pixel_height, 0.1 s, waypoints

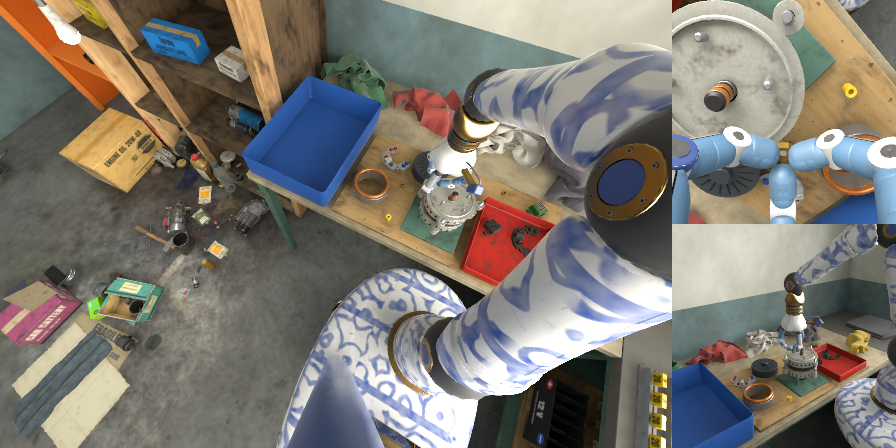R 243 536 344, 1 100 0, -97 1 26, 7, tips 0 -12 133, 9 7 133, -10 5 132. Base. Camera 711, 0 91 40, 100 0 0

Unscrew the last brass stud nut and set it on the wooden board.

R409184147500526501493t500506496i494495496m507497495 B500500500
